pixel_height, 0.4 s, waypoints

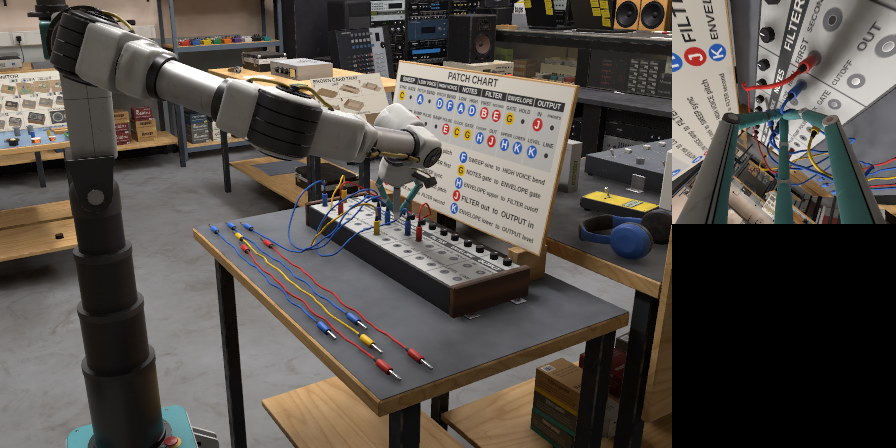R 134 496 1477, 6 80 60, -92 28 -28, 0, tips 0 -7 201, 2 2 200, -8 4 201. Base. Camera 607, -1 34 94, 100 2 0

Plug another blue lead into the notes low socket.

R397195148491495500527t500490499i521510499m493504499 B501500500
